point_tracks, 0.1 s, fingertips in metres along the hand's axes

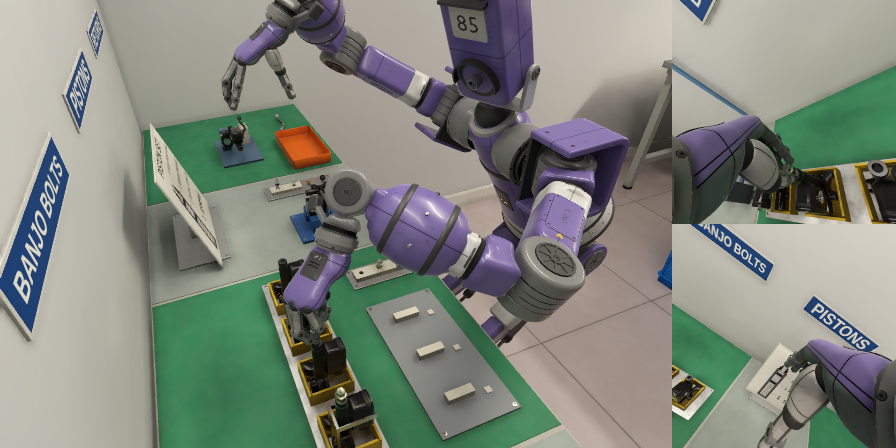R -146 -249 866, 4 80 59, -94 24 -26, 96, tips 15 -12 123, 21 106 124, 4 106 125, -13 107 122. L -33 165 688, 14 86 50, 68 -45 59, 7, tips 14 -36 124, 24 -59 126, 6 -56 125, -10 -43 56. Base. Camera 1491, -4 -80 -59
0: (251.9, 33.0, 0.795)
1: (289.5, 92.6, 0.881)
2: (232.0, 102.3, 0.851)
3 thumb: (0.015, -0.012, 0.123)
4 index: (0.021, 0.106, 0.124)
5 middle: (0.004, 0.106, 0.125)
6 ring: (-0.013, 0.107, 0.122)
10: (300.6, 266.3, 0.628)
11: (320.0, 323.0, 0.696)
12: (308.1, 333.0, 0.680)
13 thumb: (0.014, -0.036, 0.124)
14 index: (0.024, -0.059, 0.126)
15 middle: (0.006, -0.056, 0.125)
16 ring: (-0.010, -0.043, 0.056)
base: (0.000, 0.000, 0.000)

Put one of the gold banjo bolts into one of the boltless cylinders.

0: (251.9, 33.0, 0.795)
1: (289.4, 92.6, 0.881)
2: (232.0, 102.2, 0.851)
10: (299.4, 266.1, 0.624)
11: (318.5, 323.1, 0.692)
12: (309.5, 330.8, 0.680)
13 thumb: (0.018, -0.050, 0.120)
14 index: (0.022, -0.049, 0.122)
15 middle: (0.006, -0.051, 0.123)
16 ring: (-0.010, -0.042, 0.056)
